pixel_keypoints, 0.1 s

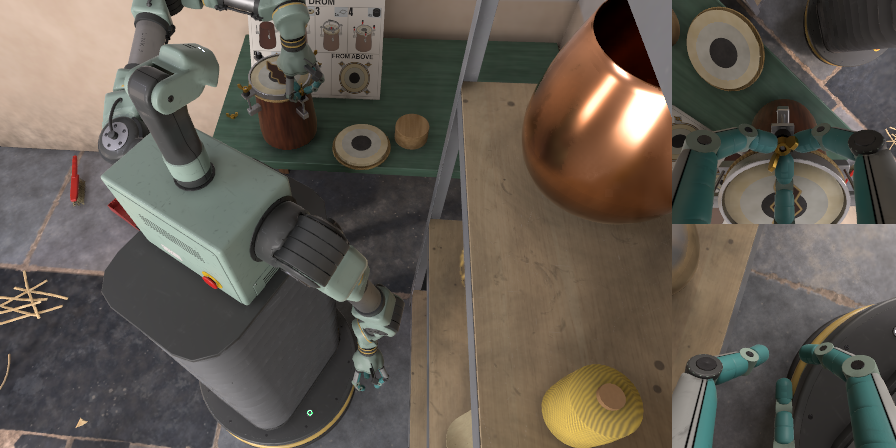R 103 496 1462, 6 83 55, -93 -15 32, 36, tips 0 -26 146, 22 13 147, -22 13 147. L -92 -342 1219, 5 53 85, -40 79 -47, 15, tips 0 17 133, 14 -8 133, -12 -7 133. Base. Camera 1839, -4 -53 -85

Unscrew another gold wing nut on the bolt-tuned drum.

R531695500541738499522729501t500500501i501500500m500500500 L459247499465308502463301497t500492495i490506492m511506492 B500500500
